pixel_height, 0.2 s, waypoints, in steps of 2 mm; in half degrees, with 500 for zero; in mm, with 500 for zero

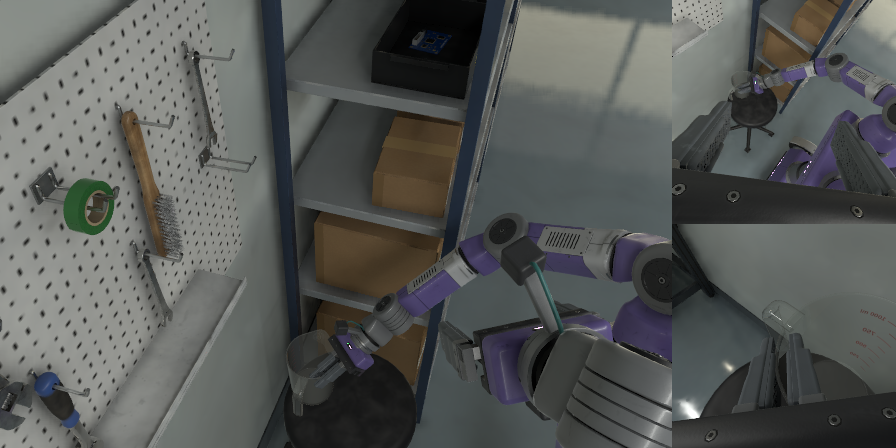R -36 1191 725, -73 57 -37, -50 -8 86, 12. L 159 477 346, -7 65 75, 98 -10 18, 94. Camera 1912, 0 70 71, 100 0 0

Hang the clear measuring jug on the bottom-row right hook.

R323367382500500500488 L501326718
